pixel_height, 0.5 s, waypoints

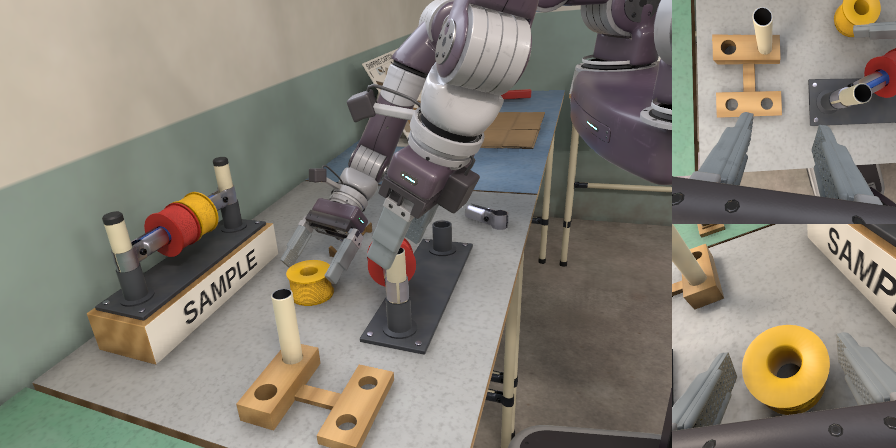R -88 424 775, -54 57 -63, -76 -1 64, 94. L 43 260 515, -34 90 26, 59 0 81, 56. Base. Camera 476, -4 41 91, 99 10 0

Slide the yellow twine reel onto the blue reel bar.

R307284021500501500500 L397240216 B500500500
